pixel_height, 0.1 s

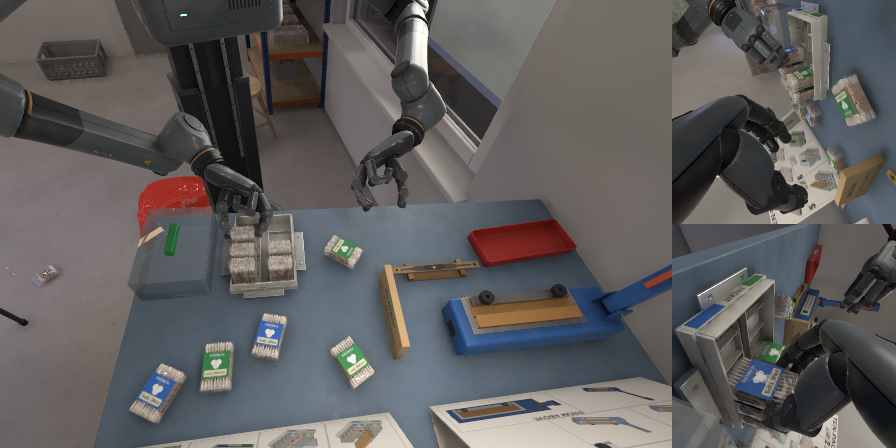R -142 539 399, 11 54 -84, 99 1 14, 43, tips 17 16 124, 26 76 125, 6 76 124, -13 42 57. L 132 463 429, 12 43 -90, 99 -2 12, 52, tips 17 -12 124, 27 -81 125, 6 -81 125, -13 -40 67. Camera 617, 6 78 62, 100 -8 0

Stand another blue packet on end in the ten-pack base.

R244232071500500500485t501516498i499492499m500492498r500499500 L383201154500500500501t500500500i500500500m500500500r500500500
